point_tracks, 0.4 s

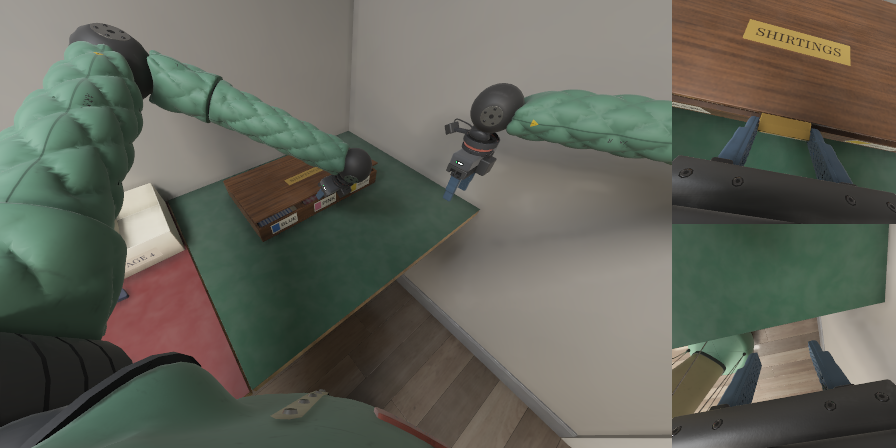R 315 -88 625, 0 67 75, 79 -46 41, 59. L -27 -109 798, -36 19 91, 79 -46 41, 60. Base. Head 13 48. Camera 1439, 0 -67 -75
0: (475.3, 148.2, 0.536)
1: (446.2, 195.5, 0.609)
2: (463.6, 183.5, 0.641)
10: (340.7, 177.4, 0.689)
11: (336.4, 185.8, 0.814)
12: (317.3, 195.4, 0.782)
base: (0.000, 0.000, 0.000)
head: (0.232, 0.831)

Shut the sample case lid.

0: (475.5, 147.9, 0.535)
1: (446.3, 195.3, 0.608)
2: (463.8, 183.3, 0.641)
10: (341.2, 183.1, 0.700)
11: (335.6, 191.0, 0.824)
12: (319.2, 199.4, 0.795)
base: (0.000, 0.000, -0.001)
